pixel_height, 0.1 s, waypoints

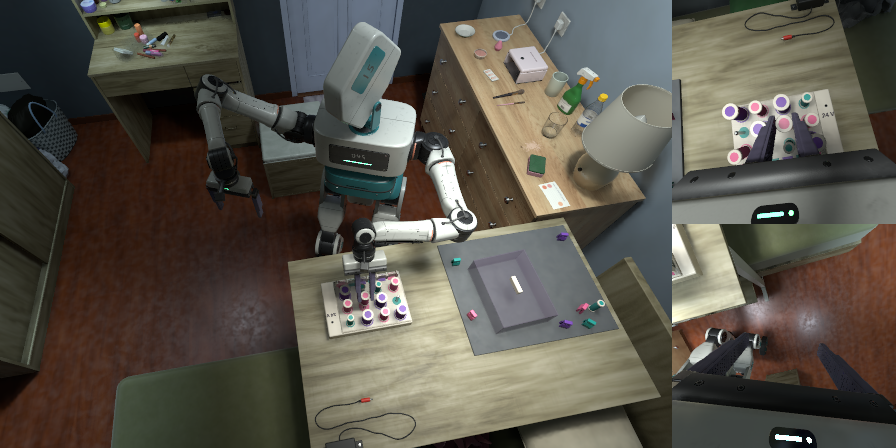R -331 1124 715, 0 100 0, -98 0 22, 128. L 85 1226 444, 6 90 -43, -99 0 -13, 30. Base. Camera 1375, -1 86 50, 100 1 0

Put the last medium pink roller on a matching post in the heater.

R239208252 L365298129500500500490 B500500500
